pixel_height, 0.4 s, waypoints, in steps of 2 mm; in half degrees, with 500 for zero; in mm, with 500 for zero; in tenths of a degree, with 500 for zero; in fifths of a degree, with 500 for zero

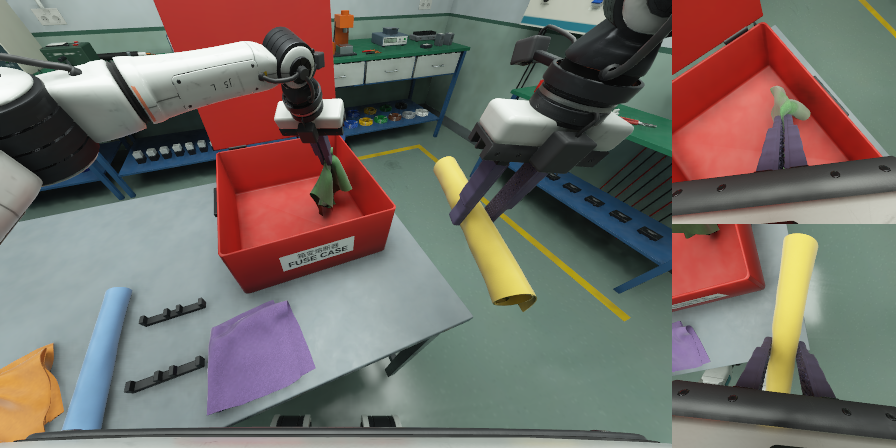R 218 257 249, -7 99 7, 100 7 -1, 38. L -25 315 507, 17 90 41, 98 -10 -19, 3. Base. Head 0 48. Camera 1299, 0 74 67, 100 0 0

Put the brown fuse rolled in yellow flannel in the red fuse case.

R472215521500500500490 L296180441490470471497 B500500500
